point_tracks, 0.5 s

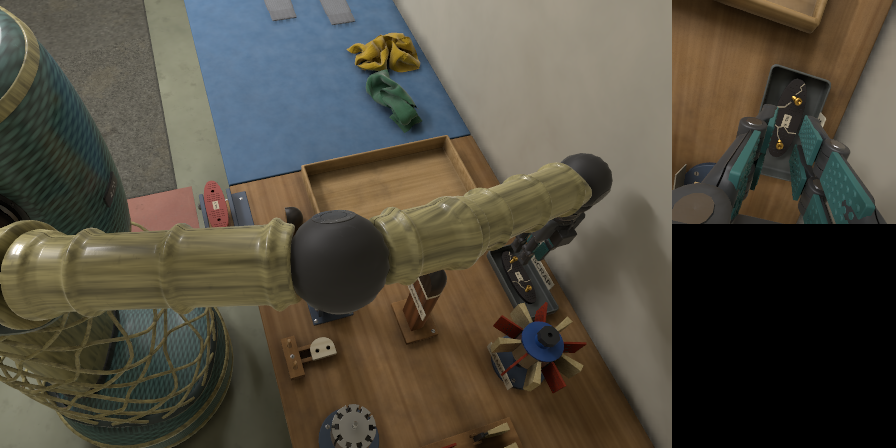R 389 49 1015, -4 52 85, 95 -24 19, 24. Base. Camera 983, 5 -53 -85
0: (553.1, 215.5, 0.913)
1: (519.0, 250.1, 1.011)
2: (538.3, 244.7, 1.019)
base: (0.000, 0.000, 0.000)

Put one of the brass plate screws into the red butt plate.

0: (547.3, 224.1, 0.940)
1: (514.4, 257.7, 1.037)
2: (533.2, 252.5, 1.046)
